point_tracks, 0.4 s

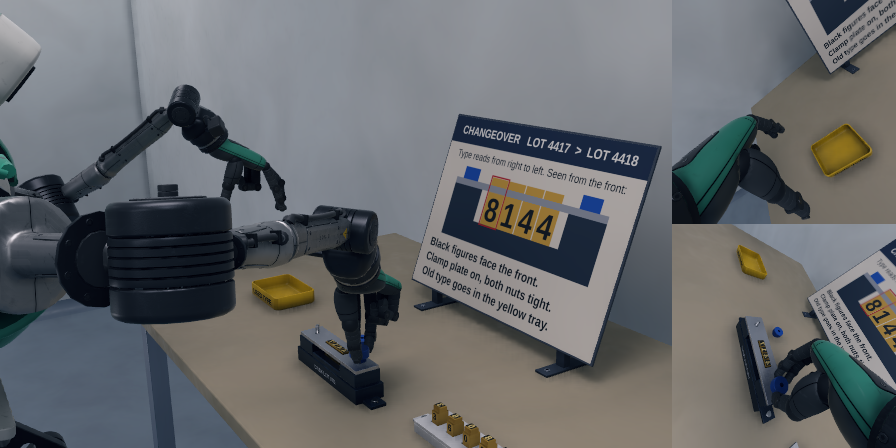R 31 164 1061, 5 96 27, 25 -28 93, 18, tips 14 30 124, 24 63 126, 6 63 125, -10 42 56, -22 41 51. L -154 -27 1444, 3 96 27, -87 16 -46, 96, tips 15 12 123, 23 -106 124, 6 -106 125, -10 -40 66, -21 -39 60. Base. Camera 511, -4 -96 -27
0: (354.1, 260.5, 1.028)
1: (354.8, 351.9, 1.043)
2: (361.1, 340.0, 1.078)
3: (0.014, 0.030, 0.124)
4: (0.024, 0.063, 0.126)
5: (0.006, 0.063, 0.125)
6: (-0.010, 0.042, 0.056)
7: (-0.022, 0.041, 0.051)
10: (245.9, 142.3, 1.411)
11: (220.0, 212.7, 1.417)
12: (279.1, 203.2, 1.470)
13: (0.015, 0.012, 0.123)
14: (0.023, -0.106, 0.124)
15: (0.006, -0.106, 0.125)
16: (-0.010, -0.040, 0.066)
17: (-0.021, -0.039, 0.060)
base: (0.000, 0.000, 0.000)

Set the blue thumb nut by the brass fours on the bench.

0: (354.6, 258.9, 1.029)
1: (362.3, 347.3, 1.052)
2: (353.5, 341.2, 1.071)
3: (0.018, 0.056, 0.114)
4: (0.021, 0.046, 0.120)
5: (0.005, 0.050, 0.120)
6: (-0.011, 0.042, 0.056)
7: (-0.021, 0.040, 0.052)
10: (245.3, 142.3, 1.412)
11: (219.6, 212.7, 1.417)
12: (278.7, 203.1, 1.471)
16: (-0.010, -0.040, 0.067)
